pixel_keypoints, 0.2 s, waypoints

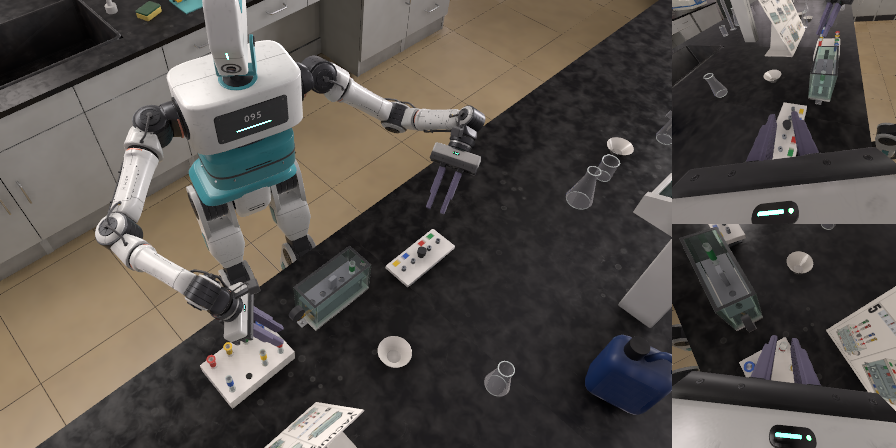R -144 268 1347, 53 48 70, 9 79 -61, 26. L 276 -47 1523, -36 93 -1, -90 -35 26, 28. Base. Camera 1357, 1 -62 -79

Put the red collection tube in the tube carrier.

R411643515441657514441682514 L615412500 B500500500
